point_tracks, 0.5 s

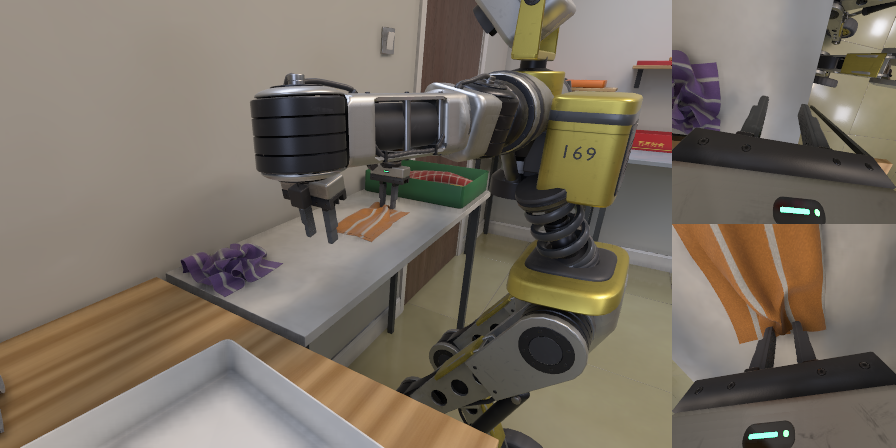R 161 -62 1278, -3 95 33, -82 -21 53, 25. L -28 16 774, 14 84 52, 79 22 -57, 42. Base. Camera 413, 1 -94 -35
0: (389.5, 164.8, 1.239)
1: (393.2, 204.4, 1.266)
2: (380.4, 201.8, 1.290)
10: (309.1, 173.9, 0.712)
11: (333.5, 235.5, 0.756)
12: (307.9, 227.9, 0.792)
base: (0.000, 0.000, 0.000)

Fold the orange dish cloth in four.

0: (389.2, 166.8, 1.240)
1: (392.9, 206.3, 1.267)
2: (380.1, 203.6, 1.291)
